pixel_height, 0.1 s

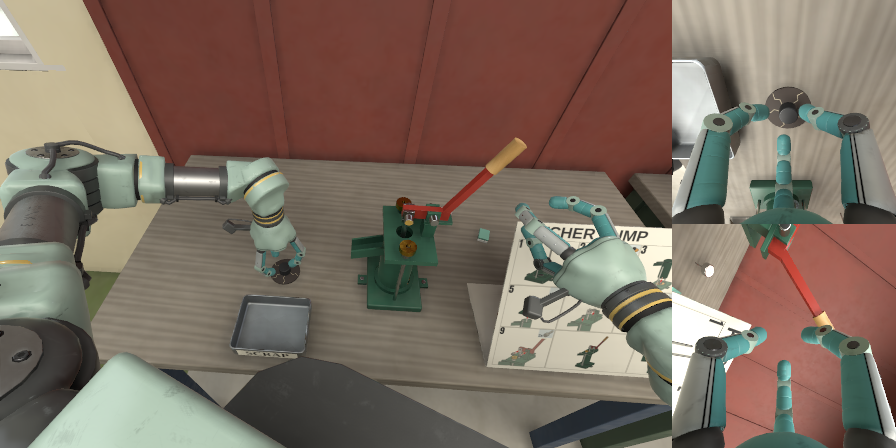R 302 360 337, -23 12 97, -3 -99 12, 46, tips 0 -31 147, 27 15 146, -27 16 146. L -131 623 442, 0 100 0, -44 0 90, 40, tips 0 28 147, 24 -14 146, -24 -14 146. Base. Head 26 48. Camera 675, 0 75 67, 100 0 0

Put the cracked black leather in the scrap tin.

R537215315500500500501t500500500i500500500m500500500 L281262037500500500498t500498500i499501500m502501500 B500500500
